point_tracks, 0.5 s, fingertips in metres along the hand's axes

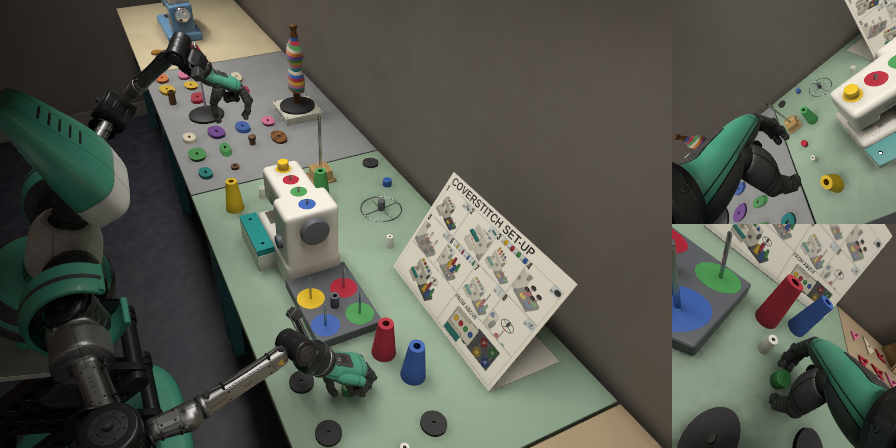R 25 347 1146, 1 78 63, 96 -19 21, 42, tips 15 19 124, 24 76 126, 7 75 125, -10 40 66, -22 39 59. L -279 -289 1452, 0 77 64, -91 26 -32, 56, tips 15 -11 125, 24 -82 126, 7 -83 126, -10 -40 66, -22 -39 60. Base. Camera 1008, 0 -77 -63
0: (346.8, 351.4, 1.071)
1: (332.7, 390.7, 1.140)
2: (360.6, 383.3, 1.153)
3 thumb: (0.015, 0.019, 0.124)
4 index: (0.024, 0.076, 0.126)
5 middle: (0.007, 0.075, 0.125)
6 ring: (-0.010, 0.040, 0.066)
7 little: (-0.022, 0.039, 0.059)
10: (225.4, 72.5, 1.376)
11: (217.0, 117.8, 1.440)
12: (244.7, 112.3, 1.464)
13 thumb: (0.015, -0.011, 0.125)
14 index: (0.024, -0.082, 0.126)
15 middle: (0.007, -0.083, 0.126)
16 ring: (-0.010, -0.040, 0.066)
17 little: (-0.022, -0.039, 0.060)
base: (0.000, 0.000, 0.000)

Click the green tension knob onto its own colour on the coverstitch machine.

0: (346.9, 349.6, 1.067)
1: (336.5, 388.2, 1.138)
2: (357.2, 382.7, 1.148)
3 thumb: (0.015, 0.026, 0.124)
4 index: (0.024, 0.065, 0.126)
5 middle: (0.006, 0.066, 0.125)
6 ring: (-0.010, 0.040, 0.065)
10: (225.6, 72.7, 1.376)
11: (217.1, 117.9, 1.440)
12: (245.0, 112.4, 1.464)
15 middle: (0.007, -0.082, 0.126)
17 little: (-0.021, -0.039, 0.060)
